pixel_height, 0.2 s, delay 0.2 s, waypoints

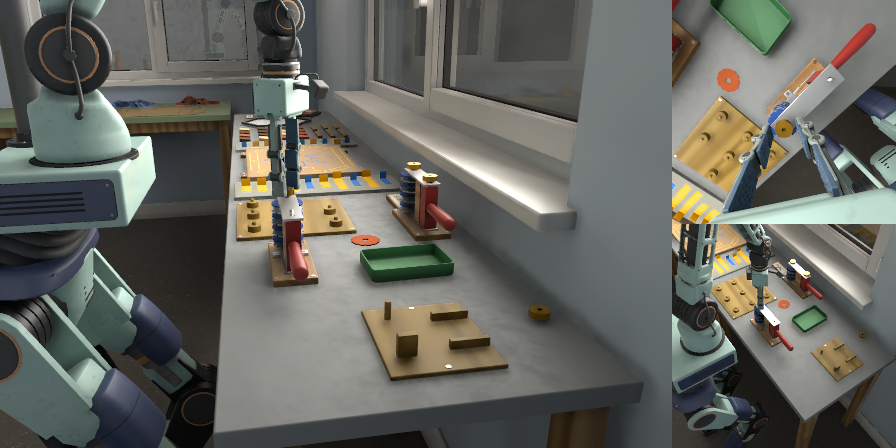R -93 250 968, 0 100 1, -38 1 -93, 41. Base. Camera 384, 0 33 95, 100 1 0

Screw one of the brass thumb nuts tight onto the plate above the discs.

R285180133500403500501 B500500500
